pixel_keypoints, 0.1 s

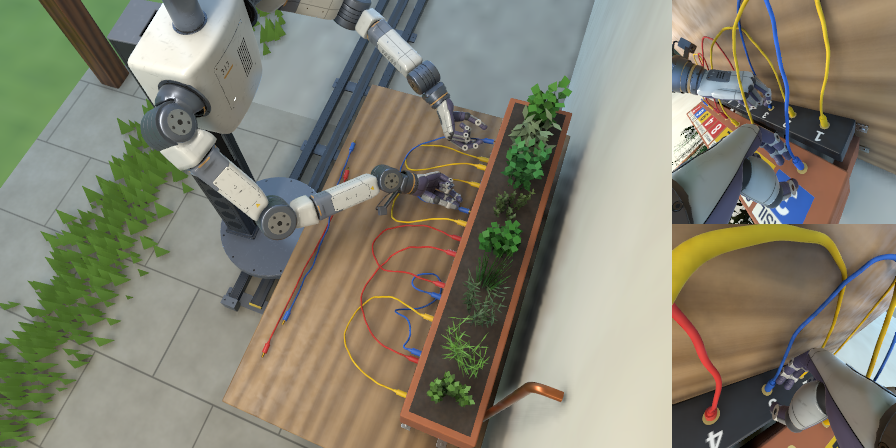R 337 -58 1504, 87 47 -17, 36 -37 86, 25, tips 15 27 124, 23 67 126, 6 67 125, -10 40 66, -22 39 60. L 400 -250 1479, 96 28 -7, 26 -95 -19, 26, tips 15 -26 125, 24 -67 126, 6 -68 125, -10 -40 66, -22 -39 60. Base. Camera 1422, -10 -42 -90

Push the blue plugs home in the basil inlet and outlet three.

R581443506616477504618467509t501499500i500500500m500500500l500501500 L601352507645355506639383507t500500500i500500500m500500500r500500500l501500500 B500500500
